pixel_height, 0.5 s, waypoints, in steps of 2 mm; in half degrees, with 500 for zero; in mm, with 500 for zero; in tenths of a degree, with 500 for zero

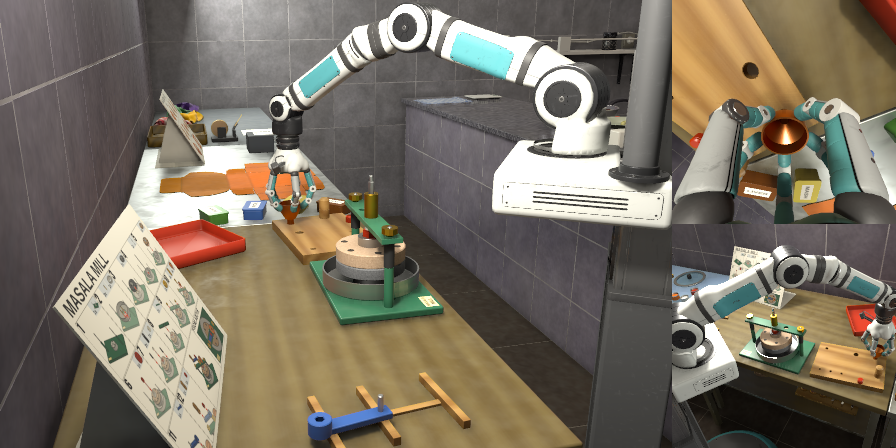R -126 446 1606, 0 100 0, -37 0 93, 50, tips 0 -31 147, 31 -10 146, 20 28 147, -20 28 146, -31 -10 146. Base. Camera 1375, 0 30 95, 100 1 0

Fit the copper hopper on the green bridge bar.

R299178504500490500484t500515494i483505493m488483492r511483492l518506492 B500500500
